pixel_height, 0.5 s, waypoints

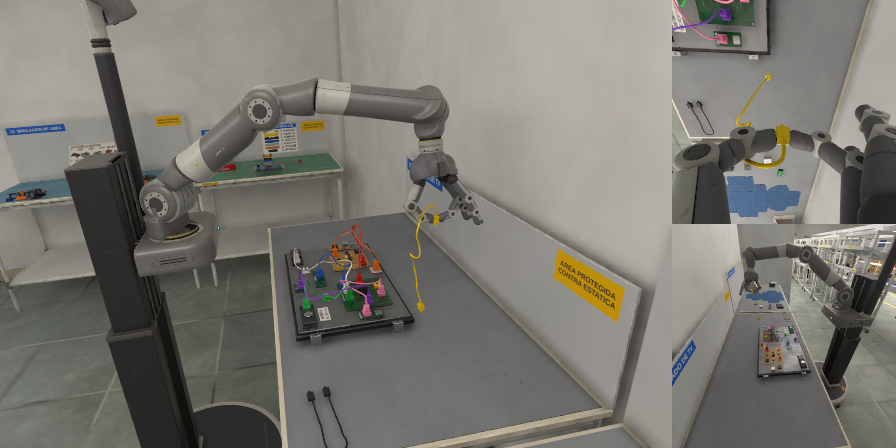R 231 387 979, 7 99 -14, 98 -5 17, 11, tips 0 -20 157, 30 95 176, 0 14 160, -30 95 177. Base. Camera 739, -2 36 93, 100 6 0

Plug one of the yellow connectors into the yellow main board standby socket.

R436220352500500500489t500504498i500500500m500491495r500500500 B500500500
